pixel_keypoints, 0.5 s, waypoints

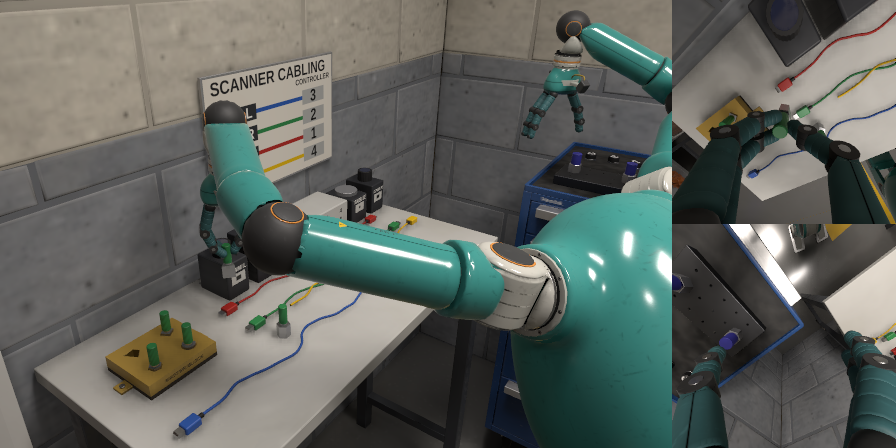R 534 -233 1322, -1 90 43, -95 13 -28, 126, tips 0 -75 146, 12 74 147, -12 74 147. L -199 43 999, -6 91 42, 96 -6 27, 4, tips 0 11 145, 12 -10 147, -12 -11 146. Base. Camera 634, 0 -90 -44

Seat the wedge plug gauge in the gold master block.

R725283500t500500500i500500500m500500500 L299497385312593392300593398t500489495i500509496m500509496
